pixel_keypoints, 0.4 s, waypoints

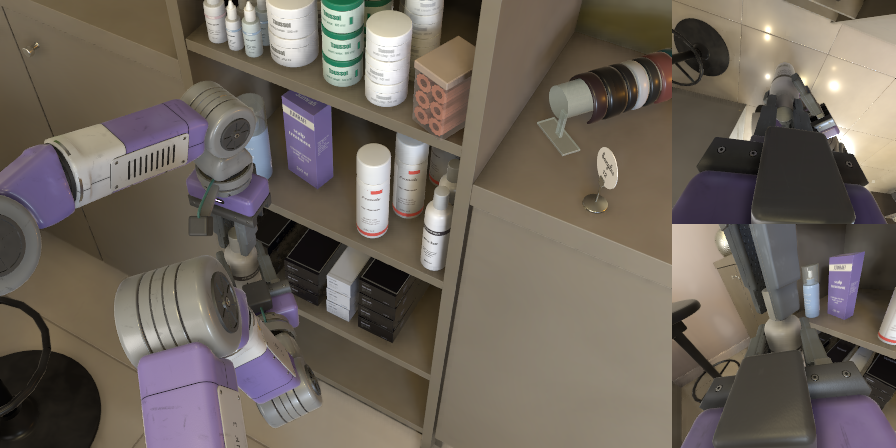R -134 48 1156, -33 -72 61, 94 -26 20, 44. L -135 21 1118, 2 64 77, 90 32 -28, 23. Camera 1039, -2 -64 -77

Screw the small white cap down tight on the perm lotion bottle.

R427652500383558500423542498 L391433502404535497400508505
